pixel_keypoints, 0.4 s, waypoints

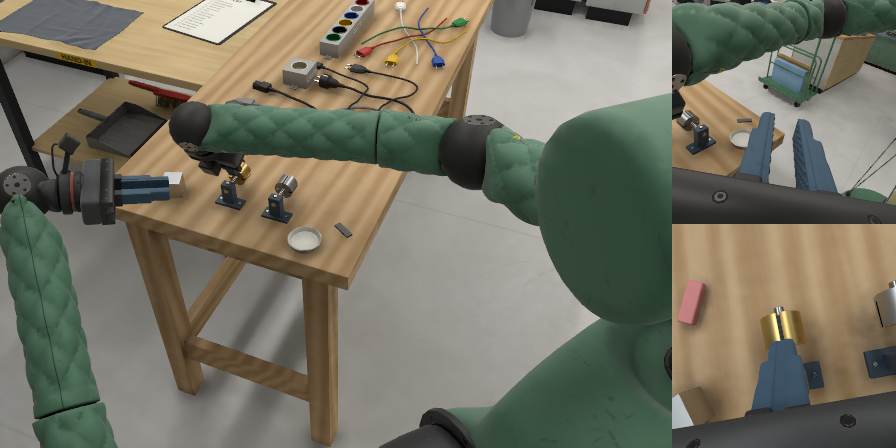R -216 -115 1373, 19 29 94, 93 26 -27, 0. L -284 -58 1070, 96 -6 26, 23 68 -70, 18. Camera 951, 0 -71 -70

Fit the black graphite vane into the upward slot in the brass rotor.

R378379504 L248451500
